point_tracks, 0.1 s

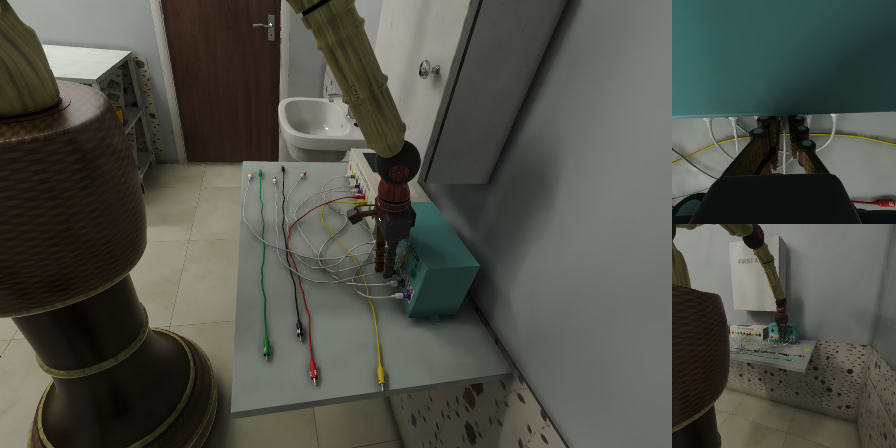R 118 103 794, 2 78 62, 20 61 -77, 11. Base. Camera 604, 11 -79 -60
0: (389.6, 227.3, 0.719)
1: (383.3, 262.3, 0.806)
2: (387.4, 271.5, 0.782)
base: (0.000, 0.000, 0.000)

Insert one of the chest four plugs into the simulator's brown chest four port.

0: (392.5, 226.2, 0.717)
1: (387.8, 262.8, 0.800)
2: (390.5, 268.8, 0.785)
